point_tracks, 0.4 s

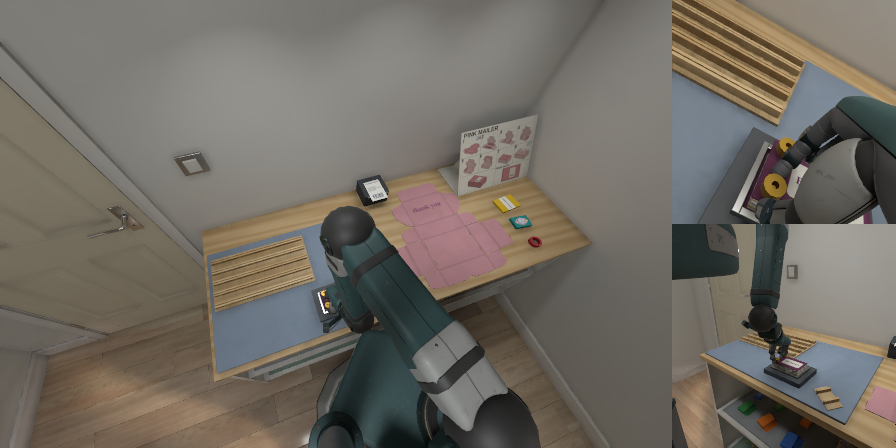R -27 289 947, -26 57 78, -25 -82 52, 10, tips 14 30 124, 16 65 125, 7 44 64. Base. Head 26 57. Camera 1023, 0 -54 -84
0: (336.0, 291.4, 0.854)
1: (328.3, 308.1, 0.939)
2: (326.4, 299.8, 0.955)
3: (0.014, 0.030, 0.124)
4: (0.016, 0.065, 0.125)
5: (0.007, 0.044, 0.064)
base: (0.000, 0.000, 0.000)
head: (0.456, 1.001)

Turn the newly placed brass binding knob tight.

0: (324.5, 294.6, 0.843)
1: (329.6, 307.6, 0.939)
2: (324.0, 300.6, 0.952)
3: (0.014, 0.027, 0.125)
4: (0.015, 0.067, 0.126)
5: (0.007, 0.044, 0.071)
head: (0.454, 1.000)
